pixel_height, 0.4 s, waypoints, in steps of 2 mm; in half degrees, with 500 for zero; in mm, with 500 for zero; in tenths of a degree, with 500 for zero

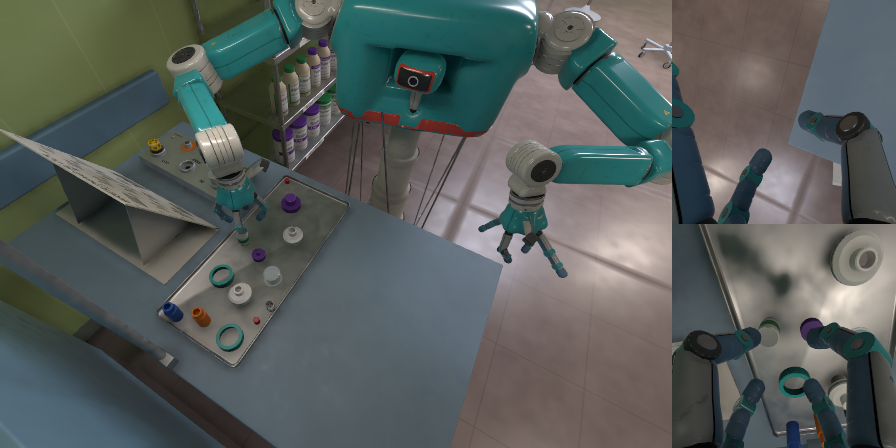R -197 609 461, 1 100 0, 9 0 -100, 53, tips 0 -33 123, 33 0 123, 0 33 123, -33 0 123. L 415 585 361, 22 92 -33, -88 4 -48, 36, tips 0 25 124, 96 0 108, 0 -24 123, -96 0 108. Base. Camera 1578, 3 81 59, 100 -3 0

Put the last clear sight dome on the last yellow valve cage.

R265255476499473501501t500500500i500500500m500500500r500500500 L516252496500500500501i499500500m500499500 B500500500
